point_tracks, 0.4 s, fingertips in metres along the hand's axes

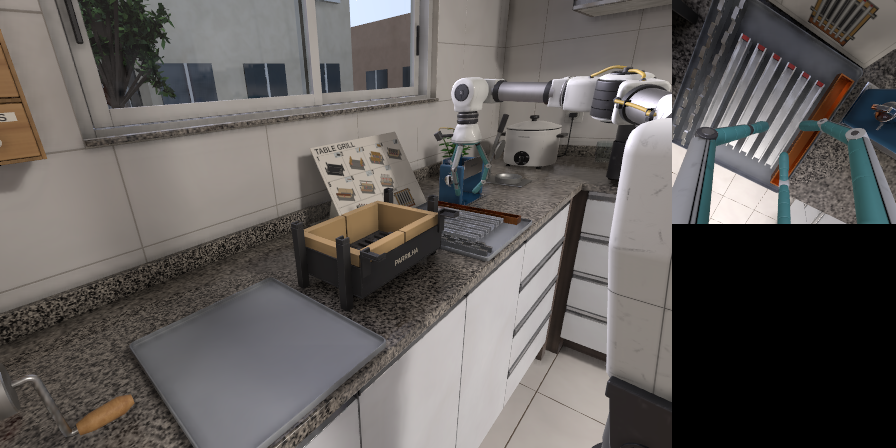R 404 -109 1102, 7 94 34, 71 -29 64, 53, tips 0 -33 199, 29 17 200, -28 16 199. Base. Camera 421, -7 -93 -35
0: (464.7, 150.5, 1.061)
1: (456.9, 191.4, 1.078)
2: (467.8, 186.2, 1.125)
3 thumb: (0.000, -0.033, 0.199)
4 index: (0.029, 0.017, 0.200)
5 middle: (-0.028, 0.016, 0.199)
base: (0.000, 0.000, 0.000)

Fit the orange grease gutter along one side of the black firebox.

0: (473.3, 161.6, 1.125)
1: (465.7, 200.0, 1.144)
2: (475.6, 194.6, 1.190)
3 thumb: (0.000, -0.032, 0.200)
5 middle: (-0.028, 0.016, 0.200)
